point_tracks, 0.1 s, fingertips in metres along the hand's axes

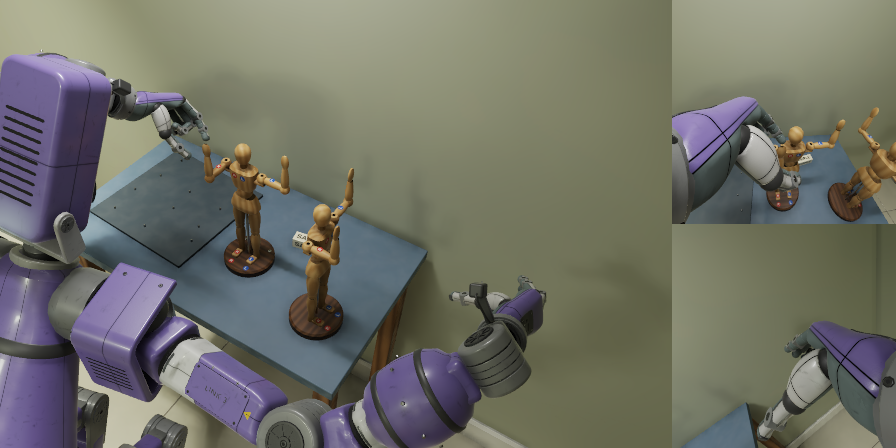R 244 105 948, -26 -17 95, 96 -15 23, 96, tips 15 -12 123, 21 106 124, 4 106 125, -13 107 122. L -265 -151 1129, 52 75 40, -41 64 -66, 29, tips 15 -16 125, 15 -77 126, 6 -43 74, -10 -40 66. Base. Camera 1094, 6 -70 -71
0: (533.3, 313.5, 0.834)
1: (456.3, 296.0, 0.935)
2: (522.7, 283.1, 0.962)
3 thumb: (0.015, -0.012, 0.123)
4 index: (0.021, 0.106, 0.124)
5 middle: (0.004, 0.106, 0.125)
6 ring: (-0.013, 0.107, 0.122)
10: (152.2, 88.5, 1.081)
11: (186.1, 149.5, 1.113)
12: (200.7, 135.2, 1.146)
13 thumb: (0.015, -0.016, 0.125)
14 index: (0.015, -0.077, 0.126)
15 middle: (0.006, -0.043, 0.074)
16 ring: (-0.010, -0.040, 0.066)
base: (0.000, 0.000, 0.000)

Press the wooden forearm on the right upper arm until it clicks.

0: (533.3, 313.7, 0.834)
1: (456.3, 296.2, 0.935)
2: (522.8, 283.3, 0.962)
10: (151.9, 90.6, 1.084)
11: (186.0, 151.3, 1.114)
12: (200.8, 137.1, 1.147)
